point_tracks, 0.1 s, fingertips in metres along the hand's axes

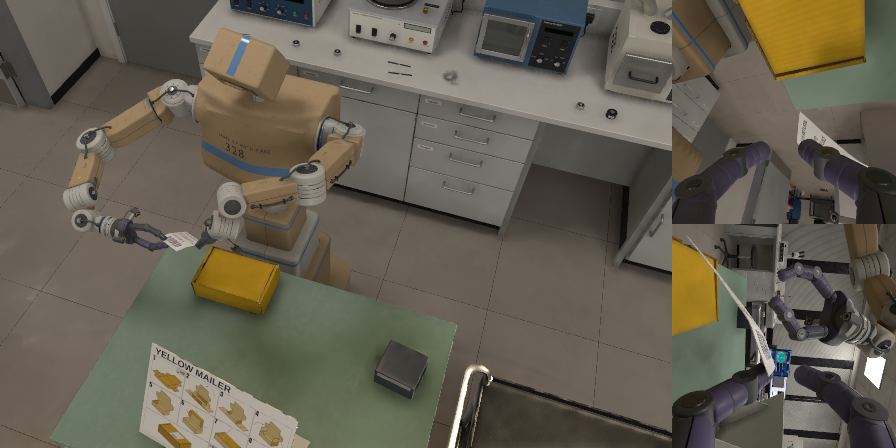R -492 48 1717, 96 24 -14, 5 -63 -78, 16, tips 0 -17 146, 0 16 146. L -367 29 1744, -37 12 92, -60 73 -33, 22, tips 0 20 146, 0 -19 146. Base. Camera 2506, 1 -61 -79
0: (122.8, 229.6, 1.734)
1: (162.5, 243.9, 1.731)
2: (160.2, 236.1, 1.703)
3 thumb: (0.000, -0.017, 0.146)
4 index: (0.000, 0.016, 0.146)
10: (215.0, 228.6, 1.633)
11: (202.5, 238.4, 1.737)
12: (212.3, 227.7, 1.751)
13 thumb: (0.000, 0.020, 0.146)
14 index: (0.000, -0.019, 0.146)
base: (0.000, 0.000, 0.000)

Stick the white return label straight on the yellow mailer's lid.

0: (122.9, 229.6, 1.734)
1: (162.5, 243.8, 1.731)
2: (160.3, 236.1, 1.703)
10: (215.1, 228.6, 1.633)
11: (202.4, 238.5, 1.737)
12: (212.3, 227.7, 1.751)
base: (-0.002, 0.000, 0.016)
